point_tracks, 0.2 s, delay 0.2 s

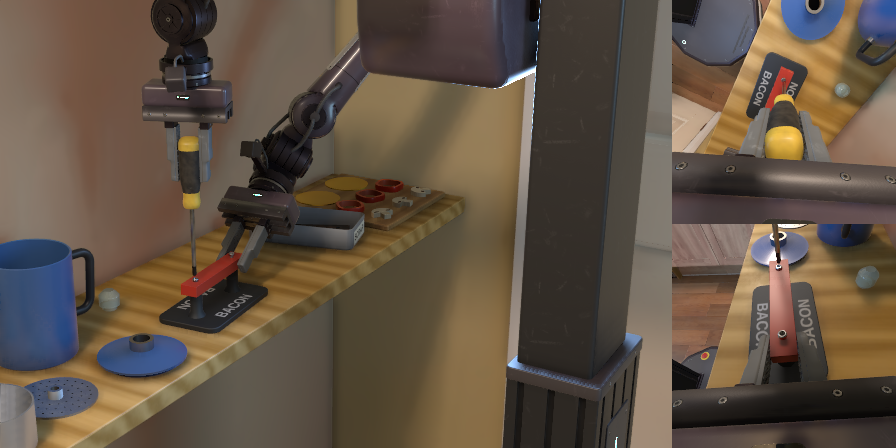R -150 54 1633, -35 77 -53, -91 -14 39, 25. L -194 -70 1487, 0 94 33, -99 -4 10, 28. Base. Camera 1500, 1 -94 -33
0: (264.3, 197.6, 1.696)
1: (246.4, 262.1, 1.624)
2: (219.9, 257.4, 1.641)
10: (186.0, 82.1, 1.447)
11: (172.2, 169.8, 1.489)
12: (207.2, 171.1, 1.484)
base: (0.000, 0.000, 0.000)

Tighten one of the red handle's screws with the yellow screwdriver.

0: (264.4, 197.2, 1.696)
1: (239.1, 260.5, 1.629)
2: (226.9, 258.3, 1.637)
10: (186.0, 89.1, 1.450)
11: (182.1, 177.7, 1.487)
12: (197.1, 176.6, 1.492)
